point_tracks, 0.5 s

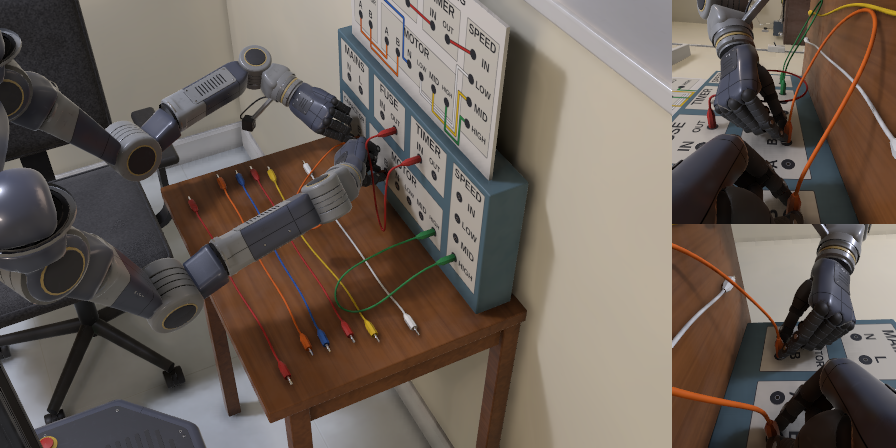R 78 -97 1621, 69 13 71, -35 -80 49, 0, tips 15 37 125, 16 57 126, 6 45 63, -10 43 56, -22 42 50. L 30 -172 1704, 80 38 47, -30 -42 86, 0, tips 17 -37 124, 16 -58 126, 7 -45 62, -11 -43 56, -22 -42 51. Base. Camera 1120, -3 -73 -69
0: (332.2, 160.0, 1.535)
1: (378.3, 175.6, 1.616)
2: (374.3, 167.5, 1.625)
3: (0.015, 0.037, 0.125)
4: (0.016, 0.057, 0.126)
5: (0.006, 0.045, 0.063)
6: (-0.010, 0.043, 0.056)
7: (-0.022, 0.042, 0.050)
10: (300.4, 109.9, 1.648)
11: (348.3, 134.7, 1.713)
12: (351.5, 138.1, 1.696)
13: (0.017, -0.037, 0.124)
14: (0.016, -0.058, 0.126)
15: (0.007, -0.045, 0.062)
16: (-0.011, -0.043, 0.056)
17: (-0.022, -0.042, 0.051)
base: (0.000, 0.000, 0.000)

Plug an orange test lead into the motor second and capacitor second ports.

0: (335.6, 160.1, 1.537)
1: (381.7, 176.0, 1.617)
2: (377.7, 167.7, 1.627)
3: (0.017, 0.058, 0.117)
4: (0.019, 0.038, 0.118)
5: (0.007, 0.045, 0.064)
6: (-0.010, 0.043, 0.057)
7: (-0.022, 0.042, 0.051)
10: (302.6, 109.8, 1.650)
11: (350.5, 134.2, 1.715)
12: (353.7, 137.5, 1.698)
13: (0.016, -0.046, 0.121)
14: (0.018, -0.046, 0.122)
16: (-0.011, -0.043, 0.055)
17: (-0.022, -0.041, 0.052)
